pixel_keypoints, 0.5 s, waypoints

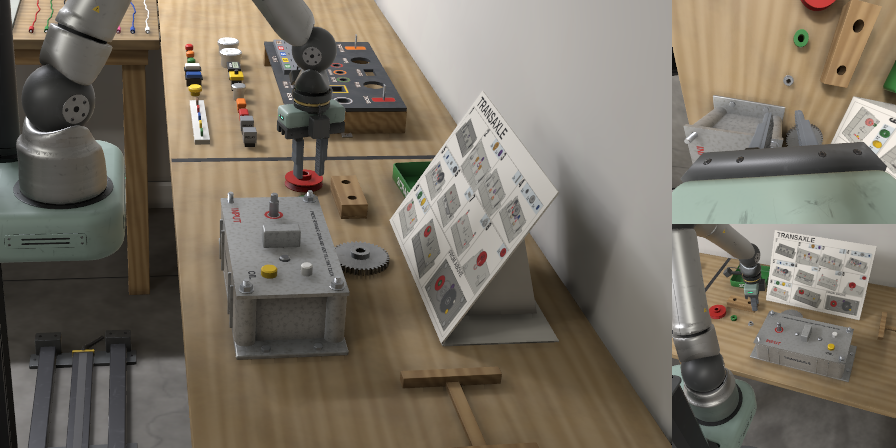R -49 -98 2007, -5 89 45, 91 -15 39, 31. Camera 957, 6 -89 -46

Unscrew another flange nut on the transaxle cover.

R477334468460427477488433461
